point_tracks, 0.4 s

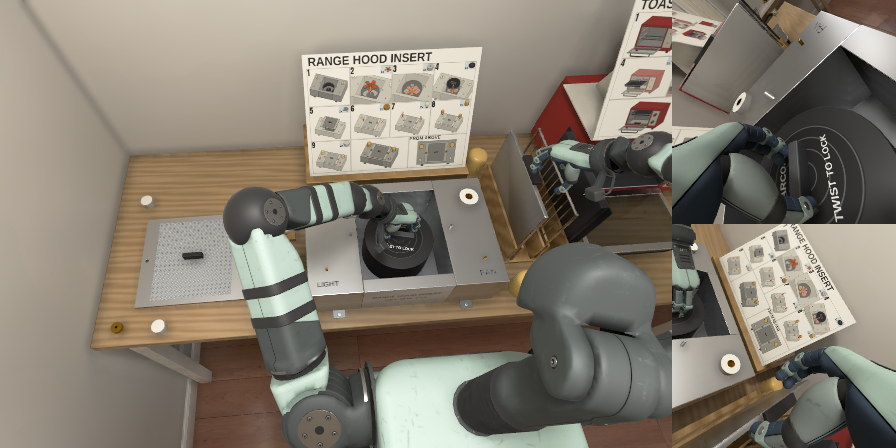R 428 -92 808, -2 48 88, -50 -77 41, 48, tips 12 9 105, 20 69 106, 5 70 105, -8 34 55. L 154 20 975, -1 48 87, -93 32 -19, 47, tips 13 -10 104, 19 -70 105, 5 -69 105, -8 -34 55. Base. Camera 975, 1 -49 -87
0: (580.2, 138.0, 0.703)
1: (559.4, 189.7, 0.794)
2: (535.4, 165.6, 0.822)
3: (0.012, 0.009, 0.105)
4: (0.020, 0.069, 0.106)
5: (0.005, 0.070, 0.105)
6: (-0.008, 0.034, 0.055)
10: (406.6, 205.6, 0.870)
11: (386.0, 235.8, 0.969)
12: (410.6, 227.1, 0.981)
13: (0.013, -0.010, 0.104)
14: (0.019, -0.070, 0.105)
15: (0.005, -0.069, 0.105)
16: (-0.008, -0.034, 0.055)
base: (0.000, 0.000, 0.000)

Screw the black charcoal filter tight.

0: (580.0, 137.9, 0.703)
1: (559.3, 189.6, 0.795)
2: (535.2, 165.4, 0.822)
3: (0.013, 0.009, 0.105)
4: (0.019, 0.070, 0.106)
5: (0.005, 0.069, 0.105)
10: (407.2, 206.1, 0.871)
11: (386.4, 226.9, 0.982)
12: (411.8, 236.9, 0.970)
14: (0.020, -0.068, 0.106)
